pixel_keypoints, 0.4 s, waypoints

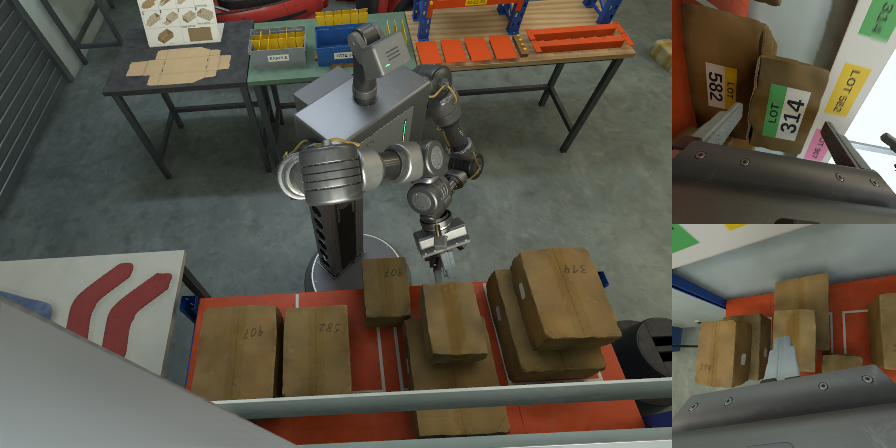R 268 113 930, 34 86 39, -94 34 7, 0. L 330 175 1218, 2 84 -54, -6 -54 -84, 110. Base. Camera 1318, -6 -54 -84

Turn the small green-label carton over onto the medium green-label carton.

R601505500 L603563469614604466605628469 B500500500
